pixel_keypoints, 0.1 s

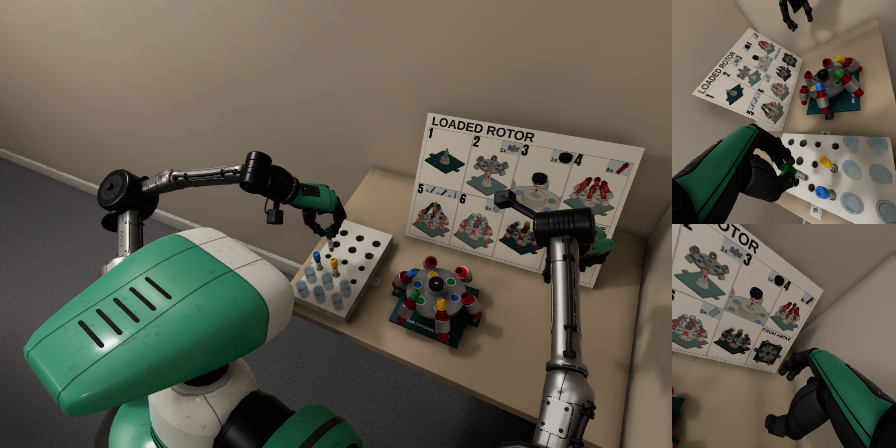R 400 71 765, 13 67 73, 76 -54 36, 59, tips 15 10 124, 24 83 126, 6 84 125, -10 40 66, -21 39 59. L -19 15 953, 14 65 75, -97 25 -3, 7, tips 15 -36 124, 24 -57 126, 6 -59 125, -10 -40 61, -21 -40 54. Base. Camera 806, -12 -67 -73

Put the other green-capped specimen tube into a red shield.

R742491501709580500736539502t500500500i500500500m500500500r500500500l500500500 L497458461505514469513510467t501489497i499506498m500505498r500499497l500499498 B500500500
